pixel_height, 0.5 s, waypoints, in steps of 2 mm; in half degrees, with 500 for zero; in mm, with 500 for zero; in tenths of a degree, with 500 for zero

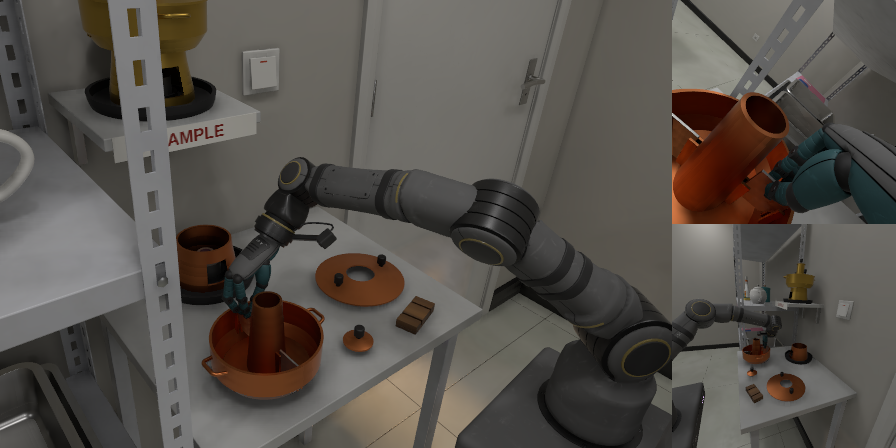R -99 541 671, -1 99 -12, -76 -8 -64, 0, tips 13 33 104, 18 43 106, 3 45 105. Base. Camera 1427, 4 49 87, 100 -7 0

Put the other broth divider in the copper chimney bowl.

R247319432500500501500t501510497i500493497m501497499 B500500500
